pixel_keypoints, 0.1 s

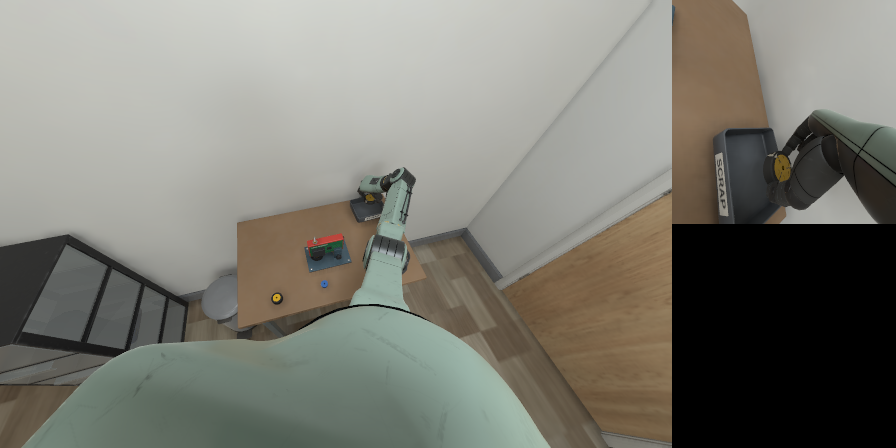R 158 -122 1040, 15 32 94, -84 -45 29, 31, tips 20 22 149, 19 91 150, 8 54 76, -14 51 67. Base. Head 26 54. Camera 854, 0 -59 -81

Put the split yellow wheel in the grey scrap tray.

R533447519537467519530462515t501519497i502481497m500500501r500499501 B500500500 E500500
